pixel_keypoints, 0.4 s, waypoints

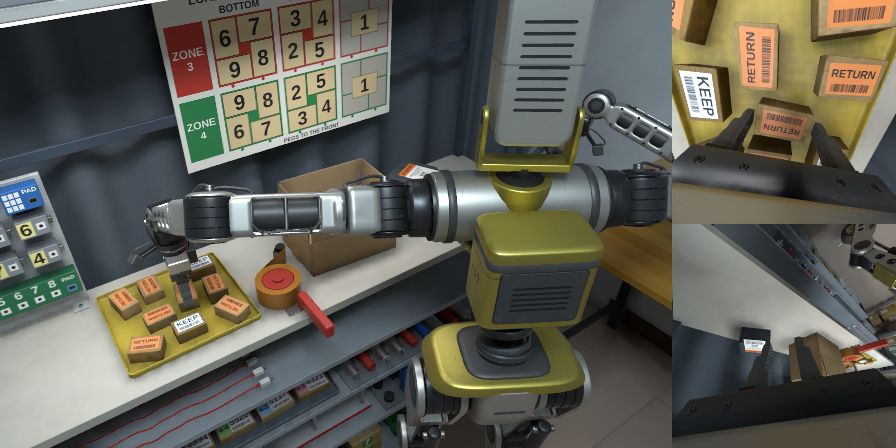R 475 -148 1337, -54 58 62, -13 67 -73, 30. L -353 151 1259, 3 81 59, -42 -52 74, 80. Base. Camera 890, -3 -81 -59

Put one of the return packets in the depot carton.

R729360500 L338540504345582502354618507 B500500500
